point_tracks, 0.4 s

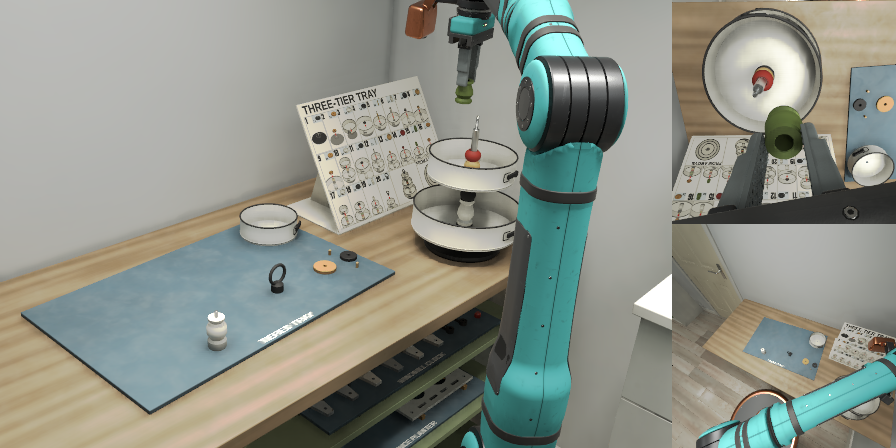R 258 -289 1475, -5 90 43, -53 34 -77, 29. Camera 1497, 4 -90 -43
0: (473.1, 14.8, 1.423)
1: (470.3, 74.4, 1.494)
2: (460.3, 79.3, 1.456)

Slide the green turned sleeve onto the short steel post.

0: (481.7, 15.3, 1.442)
1: (476.2, 75.4, 1.502)
2: (472.6, 77.5, 1.486)
